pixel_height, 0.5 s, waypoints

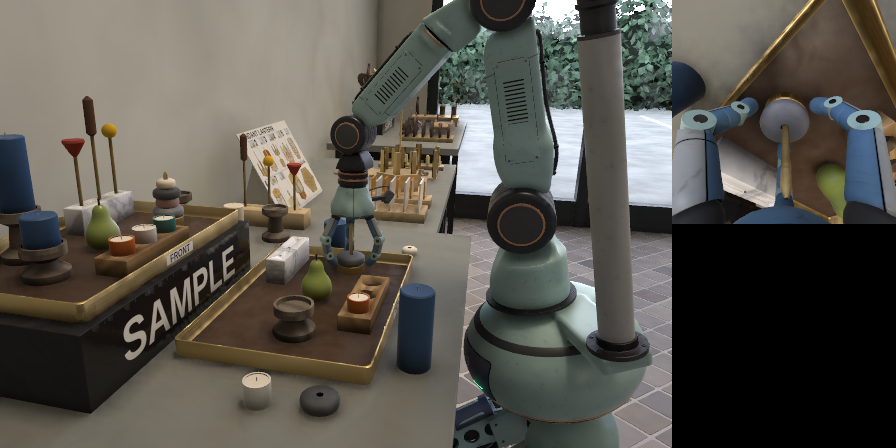R 34 390 1059, -1 100 0, 3 0 -100, 67, tips 0 -41 146, 36 21 147, -36 21 146. Base. Camera 428, 0 29 96, 100 -1 0

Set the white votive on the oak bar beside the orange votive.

R347220118500500500501t500500500i501501500m499500500
